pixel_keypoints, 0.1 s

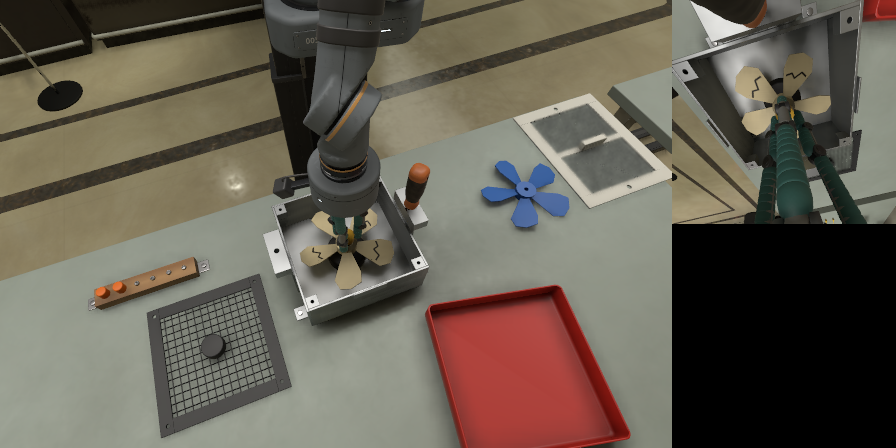R 18 20 686, 4 51 86, 74 56 -37, 27. Base. Camera 687, -4 -50 -86

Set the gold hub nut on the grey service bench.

R508453487501501487517520492
